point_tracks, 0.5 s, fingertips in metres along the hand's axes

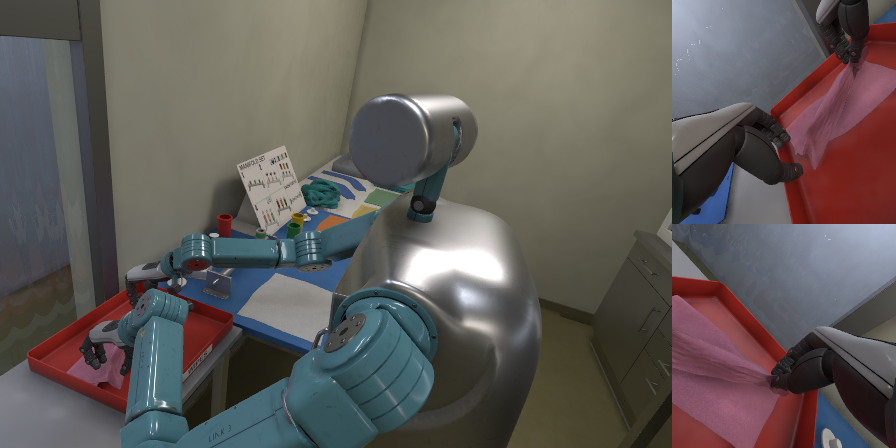R -488 197 963, -34 84 42, -93 -37 -2, 0, tips 14 39 125, 22 50 125, 4 49 127. L -447 281 779, -26 87 43, 94 33 -10, 37, tips 15 -21 124, 21 -73 125, 4 -73 125. Base. Camera 724, 17 -89 -41
0: (144.6, 263.8, 0.913)
1: (141.6, 304.0, 0.964)
2: (134.0, 301.0, 0.963)
3 thumb: (0.014, 0.039, 0.125)
4 index: (0.022, 0.050, 0.125)
5 middle: (0.004, 0.049, 0.127)
10: (112.5, 317.8, 0.728)
11: (124.1, 368.7, 0.777)
12: (98.9, 358.3, 0.782)
13 thumb: (0.015, -0.021, 0.124)
14 index: (0.021, -0.073, 0.125)
15 middle: (0.004, -0.073, 0.125)
base: (0.000, 0.000, 0.000)

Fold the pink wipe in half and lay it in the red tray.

0: (144.5, 263.8, 0.914)
1: (141.5, 304.1, 0.964)
2: (133.8, 301.2, 0.963)
3 thumb: (0.020, 0.075, 0.108)
4 index: (0.019, 0.030, 0.115)
5 middle: (0.005, 0.036, 0.119)
10: (110.5, 314.9, 0.734)
11: (120.7, 364.6, 0.783)
12: (100.1, 357.0, 0.786)
13 thumb: (0.016, -0.032, 0.122)
14 index: (0.021, -0.067, 0.124)
15 middle: (0.004, -0.069, 0.124)
